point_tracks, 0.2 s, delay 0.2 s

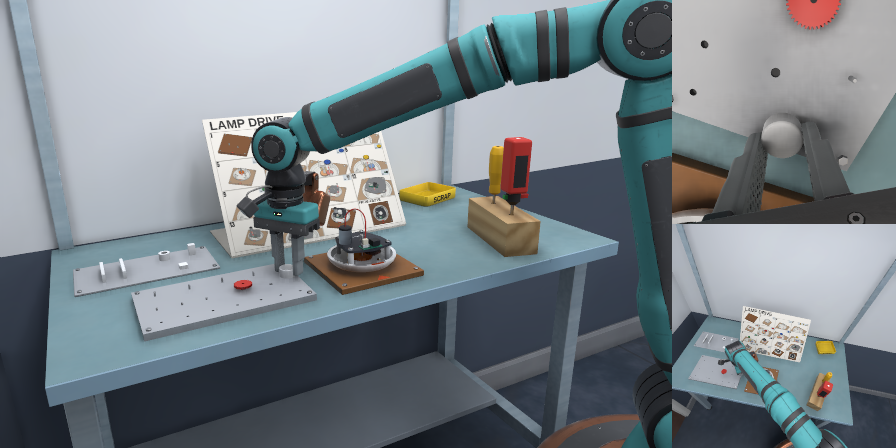R -86 77 981, 2 95 31, -87 -13 47, 29. Base. Camera 410, -3 -95 -32
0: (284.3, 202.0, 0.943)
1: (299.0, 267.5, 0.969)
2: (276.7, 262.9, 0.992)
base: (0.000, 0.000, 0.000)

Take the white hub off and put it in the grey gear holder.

0: (284.1, 198.9, 0.941)
1: (301.5, 265.2, 0.965)
2: (274.2, 259.7, 0.993)
